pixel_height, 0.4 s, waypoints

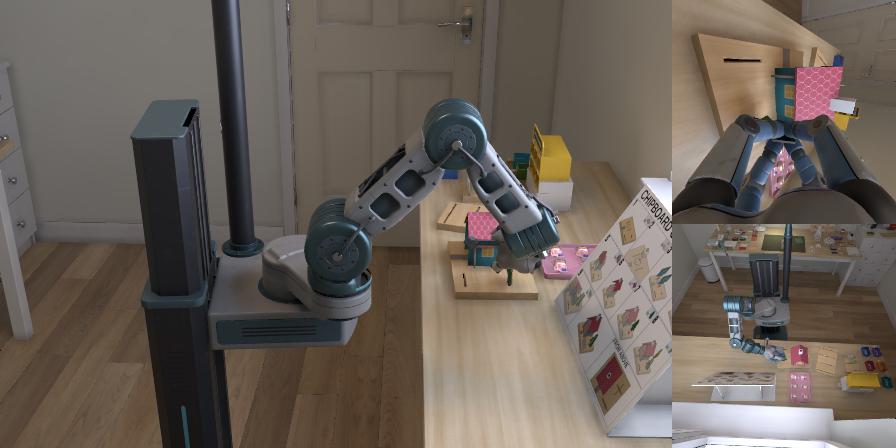R 351 764 1499, 6 56 83, 74 -58 34, 2, tips 0 -11 156, 11 0 156, 0 11 157, -11 0 156. Base. Camera 856, -1 42 91, 100 2 0

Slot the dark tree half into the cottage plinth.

R511253088500500500498t500509495i484500490m499482489r517500490
